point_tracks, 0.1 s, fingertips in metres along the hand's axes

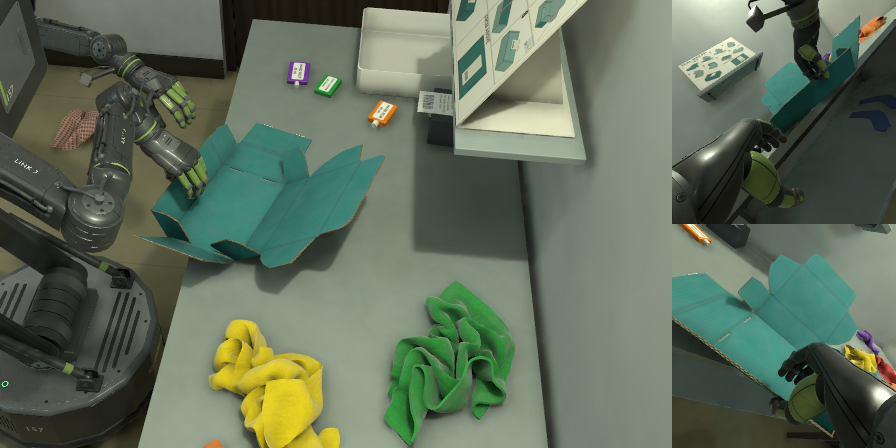R -307 -83 1644, 1 69 73, 95 22 -22, 33, tips 15 23 124, 21 71 125, 4 71 125, -12 71 122, -27 72 109. L -375 -232 1834, 40 80 45, -71 -3 70, 72, tips 15 -3 124, 21 -90 126, 4 -91 125, -13 -91 122, -27 -90 109. Base. Camera 2028, 4 -67 -74
0: (176.7, 138.1, 1.557)
1: (173.8, 180.0, 1.650)
2: (197.2, 185.4, 1.638)
3 thumb: (0.015, 0.023, 0.124)
4 index: (0.021, 0.071, 0.125)
5 middle: (0.004, 0.071, 0.125)
6 ring: (-0.012, 0.071, 0.122)
7 little: (-0.027, 0.072, 0.109)
10: (144.7, 75.6, 1.780)
11: (160.1, 122.7, 1.867)
12: (183.1, 120.5, 1.802)
13 thumb: (0.015, -0.003, 0.124)
14 index: (0.021, -0.090, 0.126)
15 middle: (0.004, -0.091, 0.125)
16 ring: (-0.013, -0.091, 0.122)
17 little: (-0.027, -0.090, 0.109)
base: (0.000, 0.000, 0.000)

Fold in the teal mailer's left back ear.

0: (176.7, 138.1, 1.557)
1: (175.7, 180.5, 1.649)
2: (195.4, 185.0, 1.639)
3 thumb: (0.015, 0.027, 0.124)
4 index: (0.021, 0.065, 0.125)
5 middle: (0.004, 0.066, 0.125)
6 ring: (-0.012, 0.066, 0.122)
7 little: (-0.027, 0.067, 0.109)
10: (144.6, 75.7, 1.780)
11: (160.1, 122.8, 1.867)
12: (183.1, 120.5, 1.802)
15 middle: (0.004, -0.090, 0.125)
16 ring: (-0.012, -0.091, 0.122)
17 little: (-0.028, -0.093, 0.108)
